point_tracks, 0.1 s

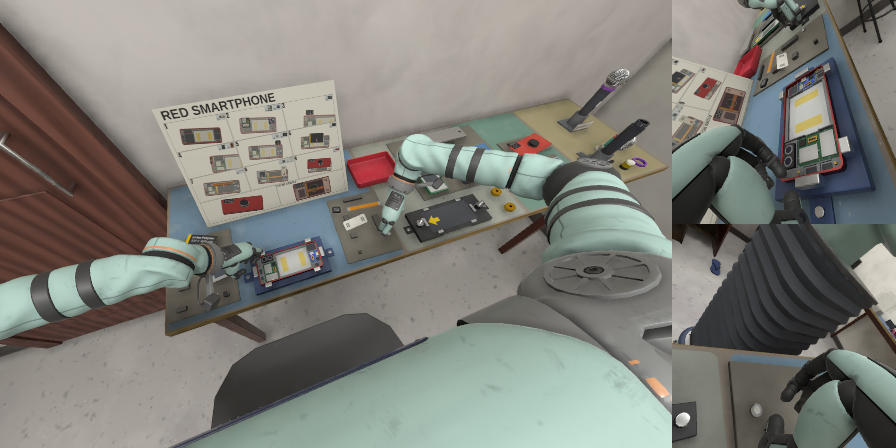R 139 11 653, -2 53 84, -51 72 -47, 8, tips 15 25 91, 15 54 92, 5 37 62. L -207 104 572, -5 55 84, -62 64 -46, 8, tips 15 -25 90, 15 -54 91, 6 -37 62. Base. Head -20 54. Camera 584, 2 -53 -85
0: (396.6, 199.7, 0.551)
1: (388.2, 223.2, 0.659)
2: (384.0, 230.7, 0.646)
3: (0.015, 0.025, 0.091)
4: (0.015, 0.054, 0.092)
5: (0.005, 0.037, 0.062)
10: (232.6, 242.7, 0.472)
11: (243.5, 271.0, 0.566)
12: (252.6, 262.6, 0.578)
13: (0.015, -0.025, 0.090)
14: (0.015, -0.054, 0.091)
15: (0.006, -0.037, 0.062)
base: (0.000, 0.000, 0.000)
head: (-0.351, 0.951)

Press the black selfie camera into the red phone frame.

0: (396.4, 199.6, 0.552)
1: (388.1, 223.2, 0.659)
2: (383.8, 230.7, 0.646)
5: (0.005, 0.037, 0.061)
10: (223.8, 248.9, 0.466)
11: (237.6, 277.1, 0.559)
12: (244.7, 267.2, 0.573)
14: (0.015, -0.053, 0.091)
15: (0.005, -0.037, 0.062)
